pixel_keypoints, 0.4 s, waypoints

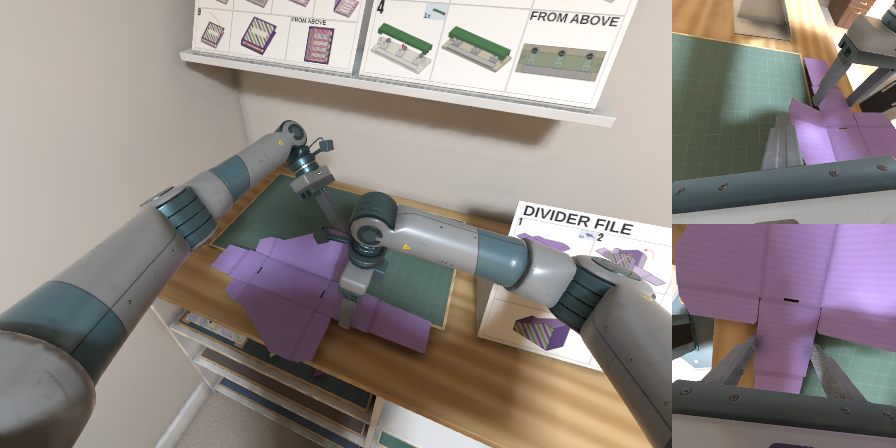R 37 174 690, -9 70 71, 38 -63 68, 87. L 19 18 783, 52 85 11, -36 33 -87, 0. Base. Head 10 43. Camera 650, 0 -73 -69

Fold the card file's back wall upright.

R536525614523598611537555589 L480426444508488474512482471 B500500500
